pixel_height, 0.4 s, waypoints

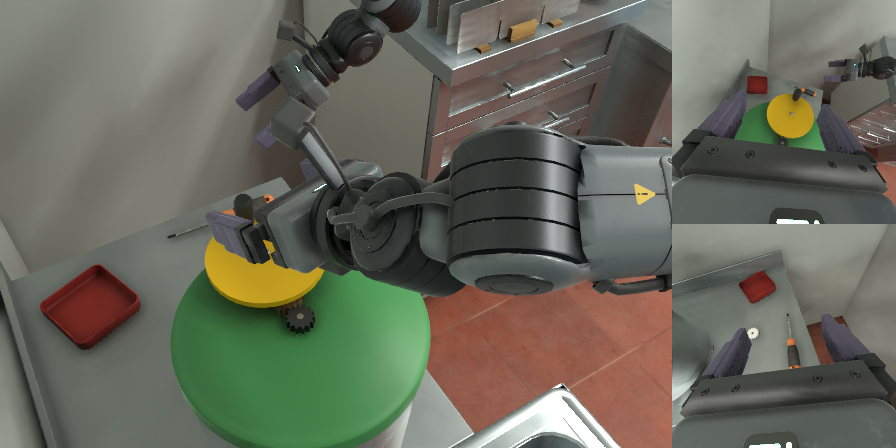R -134 704 875, -79 53 -32, -38 0 92, 94. L -61 437 428, -54 52 66, 77 0 64, 94. Base. Camera 920, 0 74 67, 100 0 0

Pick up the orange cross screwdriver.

R259165114 L276270381 B500500500
